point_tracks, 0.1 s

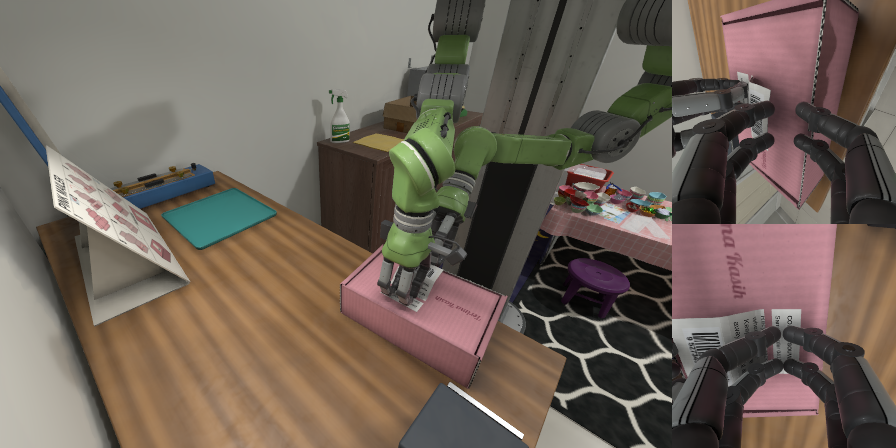R 123 126 566, 1 85 53, -63 42 -66, 1, tips 18 -10 145, 18 7 144, -18 6 144, -18 -9 144. L 191 67 630, -40 91 -5, 46 24 85, 19, tips 18 18 146, 18 -17 146, -18 -17 147, -18 19 146. Base. Camera 1287, -1 -84 -54
0: (408.9, 237.6, 0.503)
1: (403.9, 287.5, 0.573)
2: (398.4, 293.9, 0.559)
3: (0.018, -0.010, 0.145)
4: (0.018, 0.007, 0.144)
5: (-0.018, 0.006, 0.144)
6: (-0.018, -0.009, 0.144)
10: (449.4, 202.5, 0.635)
11: (428.9, 256.7, 0.647)
12: (425.2, 253.8, 0.613)
13: (0.018, 0.018, 0.146)
14: (0.018, -0.017, 0.146)
15: (-0.018, -0.017, 0.147)
16: (-0.018, 0.019, 0.146)
base: (0.000, 0.000, 0.000)

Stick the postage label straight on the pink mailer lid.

0: (407.8, 243.8, 0.510)
1: (403.2, 291.4, 0.583)
2: (396.9, 299.0, 0.566)
3: (0.018, -0.011, 0.146)
4: (0.018, 0.009, 0.145)
5: (-0.018, 0.010, 0.145)
6: (-0.018, -0.011, 0.145)
10: (449.2, 202.8, 0.634)
11: (428.7, 257.1, 0.646)
12: (424.9, 254.2, 0.612)
15: (-0.018, -0.018, 0.147)
16: (-0.018, 0.018, 0.147)
